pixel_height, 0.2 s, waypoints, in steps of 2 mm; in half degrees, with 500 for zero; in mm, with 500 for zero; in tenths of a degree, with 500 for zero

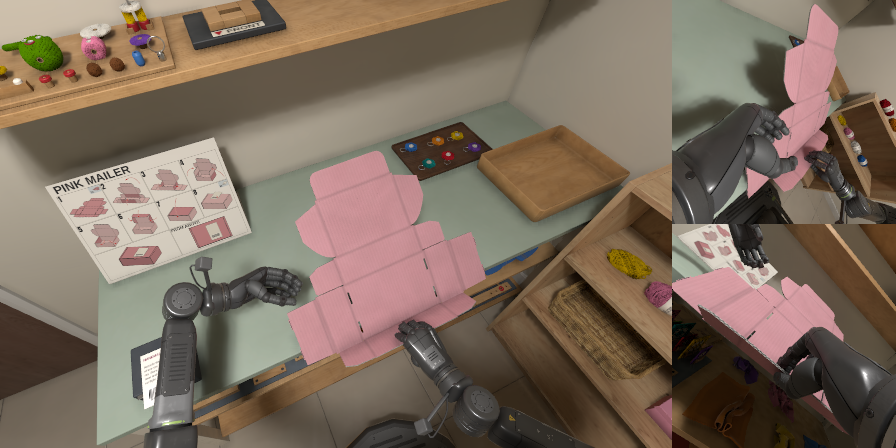R 124 810 255, -28 75 60, -45 -65 61, 0, tips 16 34 123, 21 48 125, 5 46 123, -12 47 122, -27 49 109. L -124 660 305, 94 25 -23, -12 -39 -91, 36, tips 15 -21 125, 21 -72 125, 4 -73 125, -12 -73 122, -27 -75 109. Base. Camera 1640, -4 80 60, 100 4 0

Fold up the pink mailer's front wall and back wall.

R399335409513500505500t502530486i496477487m500489492l500500500 L293291489489488490499t500500500i500500500m500501499r500500500l500500500 B500500500
